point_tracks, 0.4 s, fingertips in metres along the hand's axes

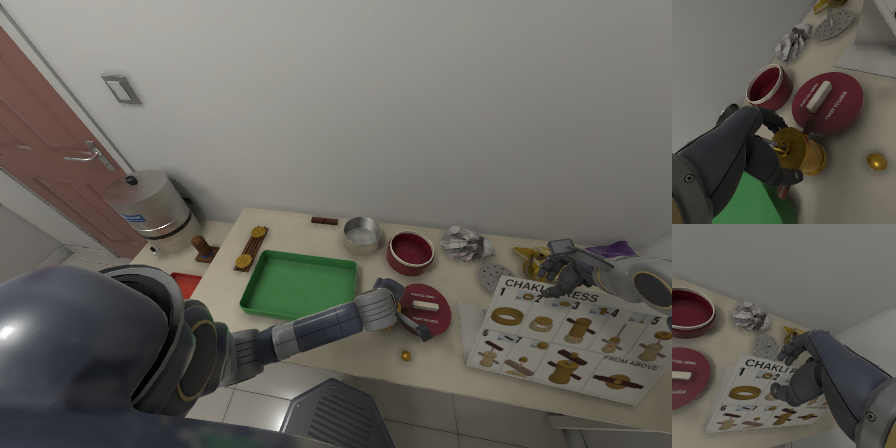R 457 127 483, 0 66 75, 53 -63 56, 36, tips 15 21 124, 24 72 125, 6 72 125, -10 40 66, -21 39 59. L 153 241 655, 0 66 75, -55 62 -55, 66, tips 16 -5 125, 24 -85 125, 6 -85 125, -10 -40 60, -21 -40 54. Base. Head 20 49. Camera 760, 0 -66 -75
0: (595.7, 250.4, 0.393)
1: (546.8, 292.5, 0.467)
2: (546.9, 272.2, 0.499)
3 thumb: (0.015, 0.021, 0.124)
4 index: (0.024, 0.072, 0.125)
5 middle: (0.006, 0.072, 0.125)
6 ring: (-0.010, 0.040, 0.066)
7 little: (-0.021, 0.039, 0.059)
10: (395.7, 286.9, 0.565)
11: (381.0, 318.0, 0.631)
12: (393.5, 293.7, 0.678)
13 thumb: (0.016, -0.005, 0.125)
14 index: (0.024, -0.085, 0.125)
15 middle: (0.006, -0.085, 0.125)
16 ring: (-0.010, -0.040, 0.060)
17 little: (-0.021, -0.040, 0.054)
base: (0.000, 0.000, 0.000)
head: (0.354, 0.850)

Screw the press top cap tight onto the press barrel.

0: (595.5, 250.0, 0.393)
1: (546.8, 292.2, 0.467)
2: (546.9, 271.9, 0.499)
3 thumb: (0.015, 0.022, 0.124)
10: (395.5, 287.5, 0.567)
11: (375.6, 308.2, 0.653)
12: (398.5, 303.3, 0.662)
13 thumb: (0.018, -0.049, 0.115)
14 index: (0.022, -0.061, 0.122)
15 middle: (0.006, -0.063, 0.120)
16 ring: (-0.010, -0.041, 0.057)
17 little: (-0.021, -0.041, 0.052)
